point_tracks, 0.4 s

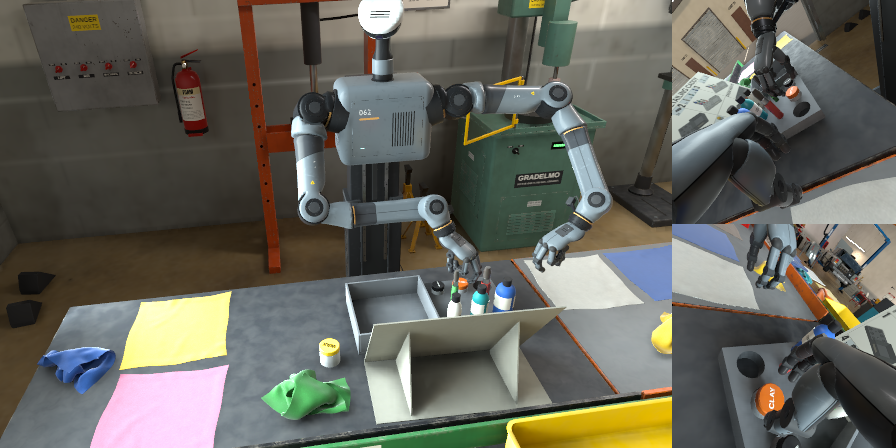R 376 146 1454, 4 86 51, 73 32 -60, 52, tips 17 12 124, 27 81 125, 6 81 124, -13 40 66. L 626 116 1432, 4 87 49, 95 -18 24, 44, tips 17 -16 124, 26 -77 125, 6 -77 124, -13 -41 66. Base. Camera 1782, -4 -87 -50
0: (464.8, 237.8, 1.393)
1: (450.3, 267.3, 1.475)
2: (471.8, 276.6, 1.432)
3: (0.017, 0.012, 0.124)
4: (0.027, 0.081, 0.125)
5: (0.006, 0.081, 0.124)
6: (-0.013, 0.040, 0.066)
10: (555.5, 227.3, 1.373)
11: (557.3, 260.4, 1.440)
12: (538.8, 264.8, 1.424)
13: (0.017, -0.016, 0.124)
14: (0.026, -0.077, 0.125)
15: (0.006, -0.077, 0.124)
16: (-0.013, -0.041, 0.066)
base: (0.000, 0.000, 0.000)

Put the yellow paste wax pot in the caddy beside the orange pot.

0: (465.6, 226.9, 1.379)
1: (450.8, 257.2, 1.462)
2: (472.5, 266.3, 1.418)
3: (0.017, 0.012, 0.123)
5: (0.006, 0.082, 0.124)
10: (555.4, 227.3, 1.373)
11: (557.2, 260.4, 1.440)
12: (538.7, 264.8, 1.424)
13: (0.016, -0.016, 0.124)
14: (0.027, -0.076, 0.125)
